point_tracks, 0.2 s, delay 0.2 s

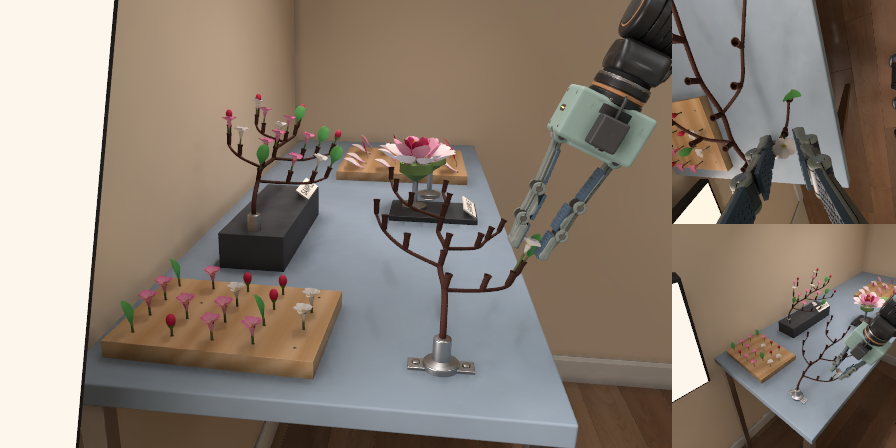R 246 15 781, -41 86 29, 90 43 1, 25. Base. Camera 401, 1 -95 -31
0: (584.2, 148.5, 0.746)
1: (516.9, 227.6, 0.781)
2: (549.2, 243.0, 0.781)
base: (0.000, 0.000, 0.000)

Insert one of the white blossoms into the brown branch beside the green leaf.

0: (576.7, 163.8, 0.752)
1: (510.8, 242.1, 0.786)
2: (541.5, 256.7, 0.786)
